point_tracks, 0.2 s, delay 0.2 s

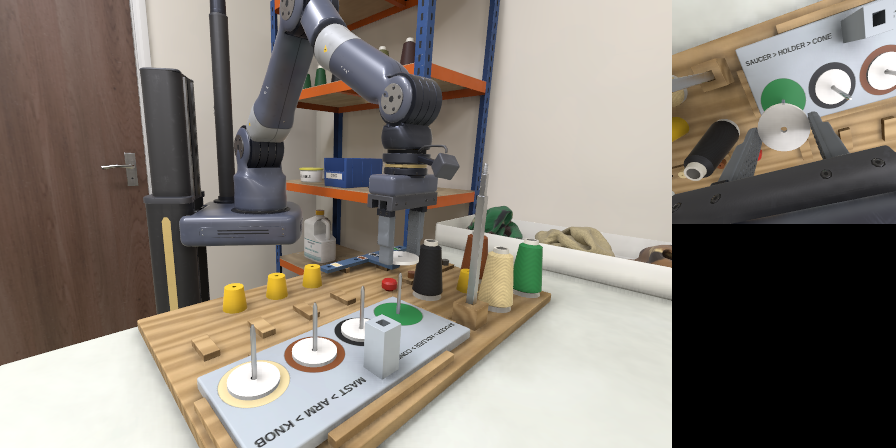R 101 44 510, -2 98 21, -76 12 -64, 57. Base. Camera 284, 2 -98 -21
0: (404.2, 174.0, 0.486)
1: (414.0, 247.0, 0.535)
2: (383.1, 255.7, 0.486)
base: (0.000, 0.000, 0.000)

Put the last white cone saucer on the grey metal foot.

0: (406.1, 182.1, 0.485)
1: (414.7, 254.7, 0.533)
2: (386.3, 263.4, 0.487)
